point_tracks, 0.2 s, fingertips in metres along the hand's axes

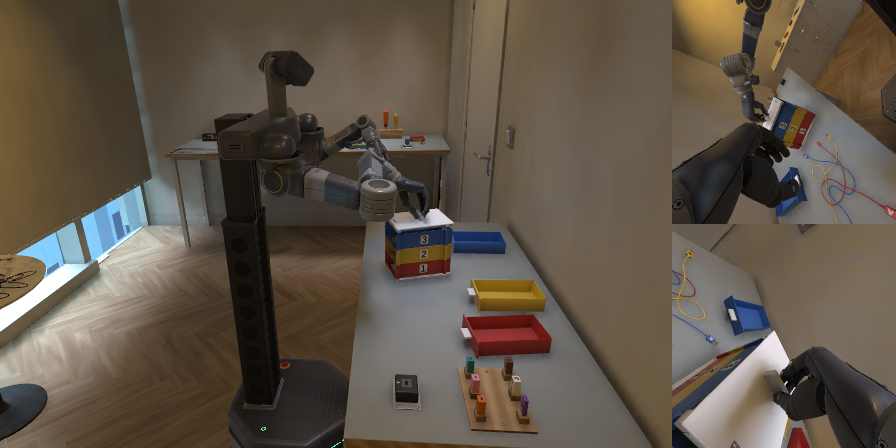R 270 -32 1486, 30 96 2, 91 -29 30, 5, tips 16 39 124, 21 60 125, 3 58 126, -13 50 121, -27 55 109. L 185 -193 1793, 44 88 15, 15 -24 96, 34, tips 15 -23 125, 21 -71 126, 4 -71 125, -13 -71 121, -27 -74 110. Base. Camera 1570, -4 -93 -36
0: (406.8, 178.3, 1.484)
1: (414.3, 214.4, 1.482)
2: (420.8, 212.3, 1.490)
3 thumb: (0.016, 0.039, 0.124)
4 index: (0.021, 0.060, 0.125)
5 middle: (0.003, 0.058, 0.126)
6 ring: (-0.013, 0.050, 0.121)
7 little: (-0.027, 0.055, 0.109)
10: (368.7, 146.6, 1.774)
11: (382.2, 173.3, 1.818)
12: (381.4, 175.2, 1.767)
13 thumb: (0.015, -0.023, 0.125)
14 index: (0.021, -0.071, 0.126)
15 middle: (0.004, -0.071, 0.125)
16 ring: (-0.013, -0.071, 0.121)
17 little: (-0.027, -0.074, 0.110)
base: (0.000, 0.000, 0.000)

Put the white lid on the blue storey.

0: (406.8, 179.1, 1.484)
1: (414.8, 215.0, 1.483)
2: (420.0, 213.3, 1.489)
3 thumb: (0.020, 0.085, 0.093)
4 index: (0.019, 0.031, 0.110)
5 middle: (0.005, 0.038, 0.114)
6 ring: (-0.012, 0.052, 0.121)
10: (368.6, 146.6, 1.774)
11: (382.1, 173.3, 1.818)
12: (381.4, 175.2, 1.766)
